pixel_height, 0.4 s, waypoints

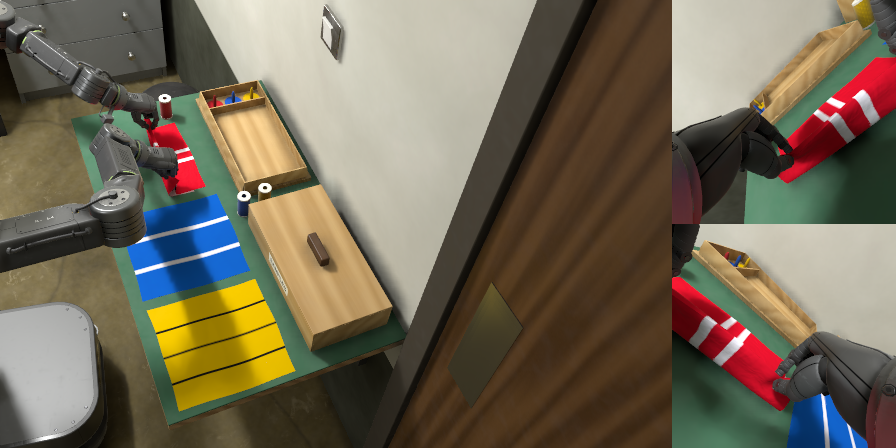R -271 1291 1157, 15 99 7, 90 -17 40, 0, tips 11 32 104, 16 43 104, 5 38 52, -8 36 47, -18 35 43. L -342 1290 1319, 15 99 7, -90 17 -40, 0, tips 10 -33 103, 15 -43 104, 5 -38 53, -9 -36 47, -18 -35 43. Base. Camera 1335, 9 78 62, 99 -11 0

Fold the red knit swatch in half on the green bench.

R157183019500500500501t502512495i500490496r500500500l500500500 L140135020499500499500t504490497i500510496r500500500l501501501 B500500500
